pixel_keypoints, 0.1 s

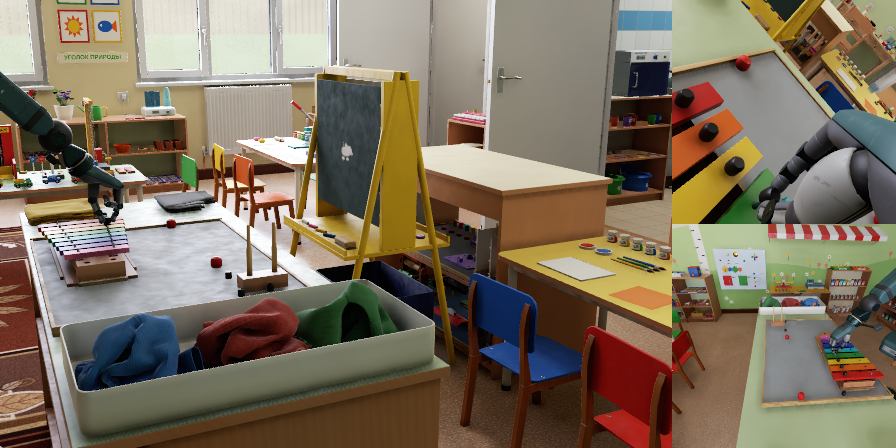R -562 -16 1819, -1 97 23, 82 -12 56, 3, tips 16 33 124, 16 59 125, 7 44 67. Base. Camera 534, 0 -97 -25

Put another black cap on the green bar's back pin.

R269420501269491502275491499t501504499i501496499m500500500 B500500500
